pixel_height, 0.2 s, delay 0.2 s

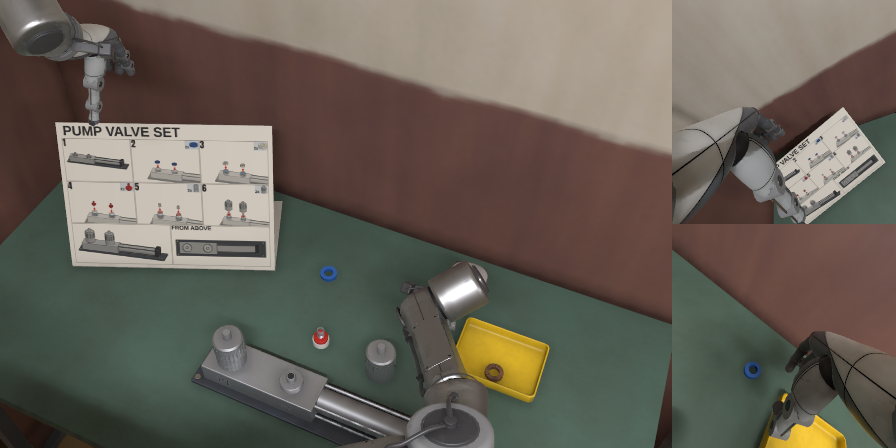R 213 1160 777, 1 100 0, 37 0 93, 30, tips 14 18 123, 16 82 123, 7 47 80, -11 44 71. L -357 747 905, 0 100 0, -14 0 -99, 104, tips 9 10 133, 25 -112 135, 6 -113 135, -11 -113 131. Camera 1227, -1 76 65, 100 1 0

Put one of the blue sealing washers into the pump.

R440292061501436500497t500501499i500500499m500500500r500500501 L111091480500500500500
